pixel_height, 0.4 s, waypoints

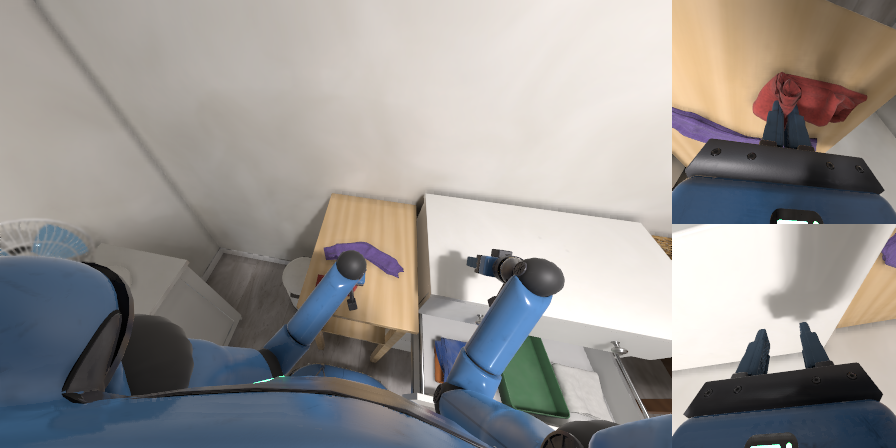R 430 597 324, 12 81 57, -98 0 21, 44. L 38 723 324, 0 97 25, -99 -3 11, 9. Base. Head 11 52. Camera 1054, 0 78 62, 100 0 0

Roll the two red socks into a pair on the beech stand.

R479262456 L348278345495505472495 B500500500
